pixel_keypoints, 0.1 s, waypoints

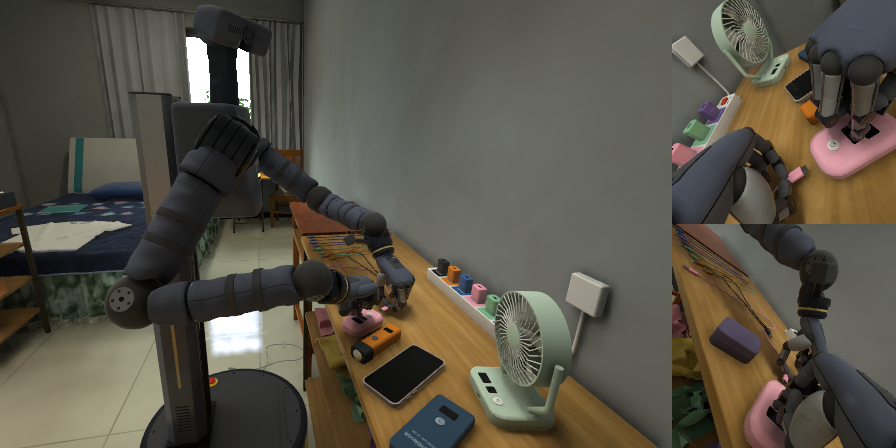R 55 205 765, 25 83 49, 56 -54 63, 0, tips 21 44 81, 17 47 124, 6 44 75, -10 40 66, -21 34 61. L 135 215 835, -10 98 19, -66 -21 72, 0, tips 18 -36 106, 19 -50 108, 7 -45 63, -10 -42 56, -22 -42 51. Base. Camera 442, 3 -96 -28

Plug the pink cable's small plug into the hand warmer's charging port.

R511576503521639502525630502t500500501i500501500m500500500r500500500l500501500 L559559500549623503557630497t502485491i503513490m500500500r500501501l500500500 B500500499
